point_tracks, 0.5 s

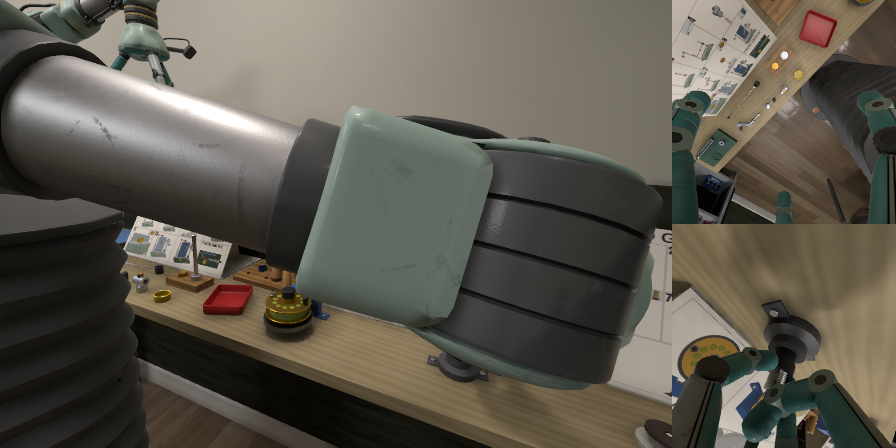R 228 222 523, -14 64 76, -97 4 -22, 26, tips 0 -15 143, -18 -10 95, -21 16 153. L -419 -273 670, -5 97 24, 76 20 -62, 142, tips 0 82 147, 71 -41 147, -71 -41 147. Base. Camera 378, 5 -97 -24
0: (504.2, 323.0, 0.433)
1: (476.4, 347.6, 0.528)
2: (453.4, 351.2, 0.518)
3: (0.000, -0.015, 0.143)
4: (-0.018, -0.010, 0.095)
5: (-0.021, 0.016, 0.153)
10: (142.8, 41.5, 0.641)
11: (162.8, 99.0, 0.620)
12: (135.5, 103.0, 0.720)
13: (0.000, 0.082, 0.147)
14: (0.071, -0.041, 0.147)
15: (-0.071, -0.041, 0.147)
base: (0.000, 0.000, 0.000)

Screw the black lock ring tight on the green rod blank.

0: (482.1, 324.9, 0.434)
1: (466.9, 352.4, 0.524)
2: (449.1, 351.0, 0.526)
3: (0.000, 0.004, 0.131)
5: (-0.014, 0.005, 0.149)
10: (142.9, 41.7, 0.641)
11: (162.9, 99.1, 0.620)
12: (135.6, 103.1, 0.720)
